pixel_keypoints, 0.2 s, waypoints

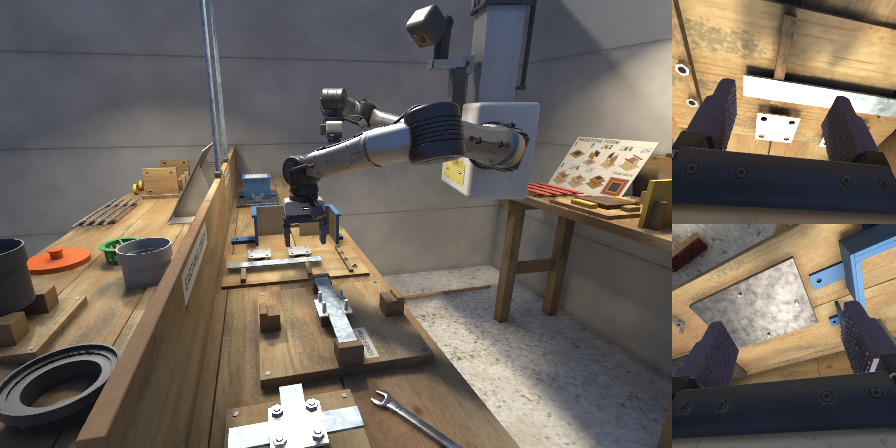R -5 -251 1262, 0 96 29, -1 29 -96, 94. L -78 38 912, 1 96 29, -98 7 -20, 78. Base. Camera 394, 0 -96 -29

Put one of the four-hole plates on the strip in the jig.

R497338500 L463450561446517559482514558 B500500500
